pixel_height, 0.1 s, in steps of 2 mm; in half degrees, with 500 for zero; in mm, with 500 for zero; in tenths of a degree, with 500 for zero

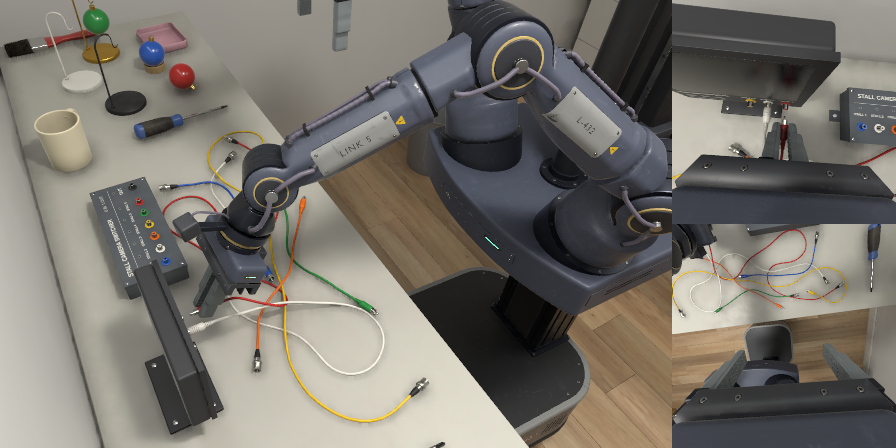R -8 374 772, 0 100 0, -45 0 89, 110. L -163 646 460, -43 87 -25, -50 0 87, 10. Base. Camera 1521, 3 72 70, 100 -4 0

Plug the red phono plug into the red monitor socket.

R320022573500500500500 L201305437500500500490 B500500500
